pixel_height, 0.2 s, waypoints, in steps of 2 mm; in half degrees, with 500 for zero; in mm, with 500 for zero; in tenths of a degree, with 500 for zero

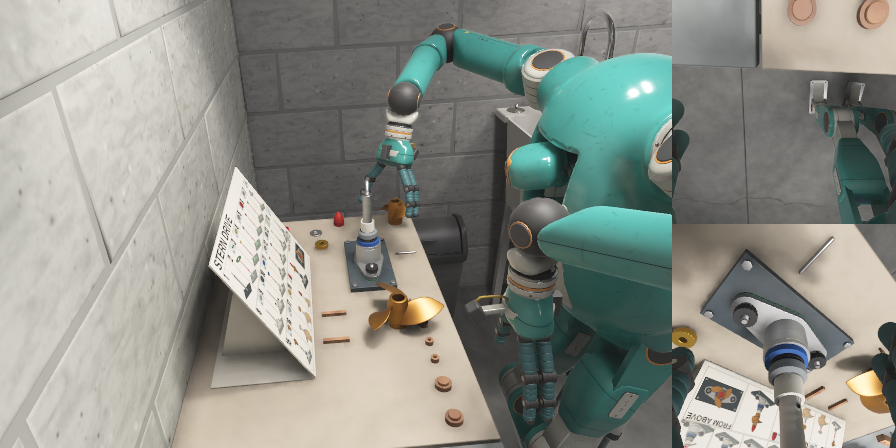R 88 523 1058, -19 95 -26, 75 -3 -66, 125, tips 0 -72 147, 12 71 148, -12 69 148. L 231 546 547, 0 100 0, -5 0 100, 126, tips 0 75 145, 12 -74 147, -12 -74 147. Base. Camera 1453, -3 47 88, 100 5 0

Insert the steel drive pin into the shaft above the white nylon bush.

R386202465501499500502t500495499i500503499m500504499 L517370453500500501500 B501499500
